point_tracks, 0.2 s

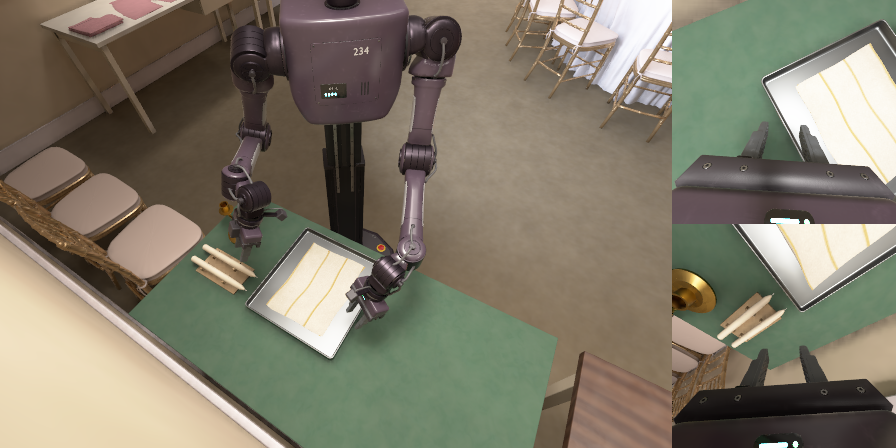R -271 77 962, -33 70 64, 43 71 -56, 44. L 54 265 957, -36 70 61, -43 -71 56, 44. Base. Camera 1026, -5 -60 -80
0: (247.4, 220.4, 0.885)
1: (237.6, 241.6, 0.979)
2: (243.6, 258.3, 0.944)
10: (372.0, 291.7, 0.883)
11: (348.8, 306.4, 0.974)
12: (359.1, 325.7, 0.939)
base: (0.000, 0.000, 0.000)

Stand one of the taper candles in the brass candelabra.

0: (247.2, 220.7, 0.885)
1: (237.4, 241.8, 0.979)
2: (243.4, 258.5, 0.944)
10: (371.9, 292.0, 0.883)
11: (348.7, 306.6, 0.974)
12: (359.0, 325.9, 0.939)
base: (0.003, -0.001, -0.079)
